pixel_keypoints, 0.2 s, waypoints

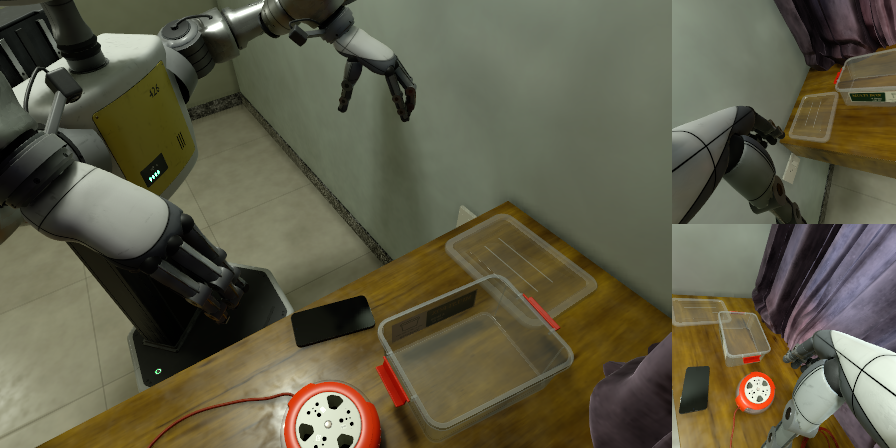R -158 51 425, 9 60 79, 92 25 -30, 104, tips 9 -10 133, 25 112 135, 7 113 135, -11 113 131. L 70 -215 774, 8 70 71, -96 -13 24, 104, tips 9 10 133, 25 -112 135, 6 -113 135, -11 -113 131. Camera 684, -8 -70 -71

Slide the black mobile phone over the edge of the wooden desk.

R307525520336537554412631543 L535234501504326501568333501
